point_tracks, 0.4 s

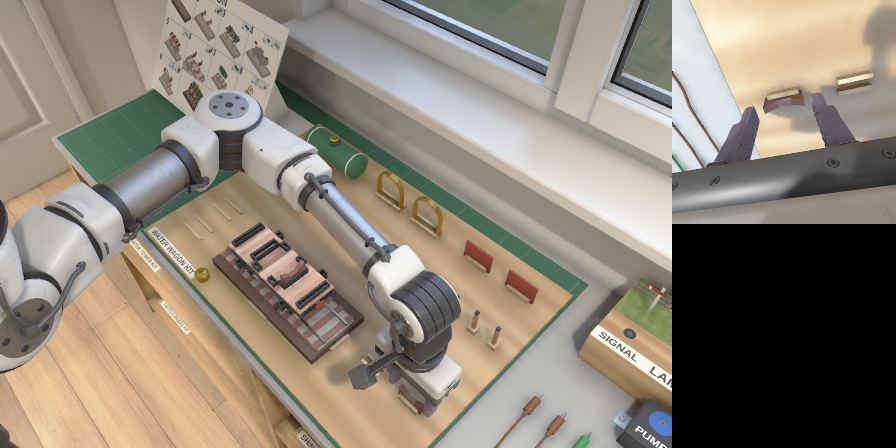R 111 242 801, 5 66 75, -67 -54 51, 57. Base. Camera 817, -5 -66 -75
0: (417.0, 350.1, 0.711)
1: (431.9, 409.3, 0.782)
2: (392.4, 372.2, 0.821)
base: (0.000, 0.000, 0.000)

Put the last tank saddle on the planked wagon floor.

0: (415.3, 356.2, 0.723)
1: (430.2, 414.2, 0.793)
2: (391.3, 377.3, 0.833)
